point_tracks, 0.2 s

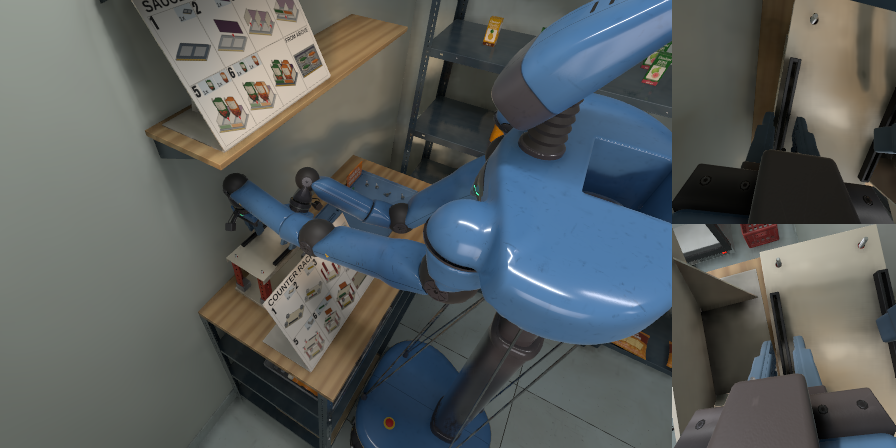R -154 63 1235, -30 90 32, -83 -41 38, 24. L -271 15 1282, 9 57 82, 83 41 -37, 24. Base. Camera 1984, 2 -69 -73
0: (297.6, 208.8, 1.196)
1: (293.1, 245.1, 1.227)
2: (282.5, 239.3, 1.244)
10: (245.1, 206.2, 1.184)
11: (260.1, 230.2, 1.274)
12: (250.3, 224.8, 1.291)
base: (0.000, 0.000, 0.000)

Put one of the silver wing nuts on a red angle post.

0: (299.9, 202.4, 1.186)
1: (294.7, 239.1, 1.217)
2: (284.4, 233.0, 1.235)
10: (243.3, 204.1, 1.165)
11: (258.4, 228.5, 1.256)
12: (248.3, 223.0, 1.272)
